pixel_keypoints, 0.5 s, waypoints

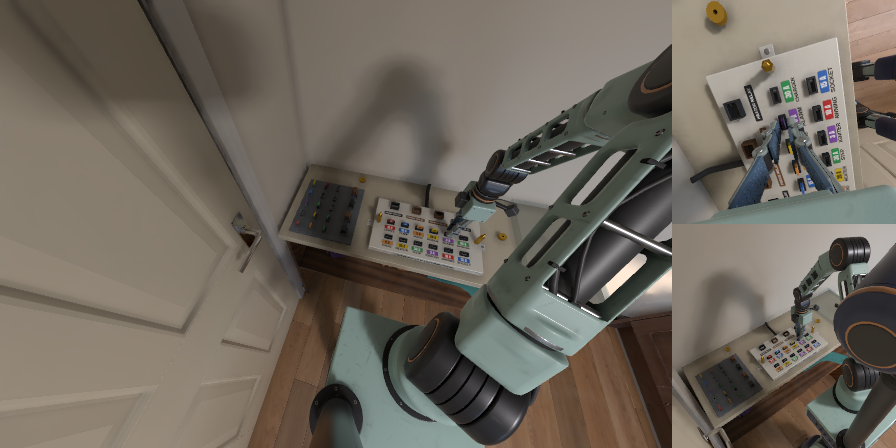R 390 19 747, 0 53 85, -26 82 -52, 14. Base. Camera 702, 0 -54 -84

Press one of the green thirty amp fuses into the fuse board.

R609452449596483455592494457 B500500500
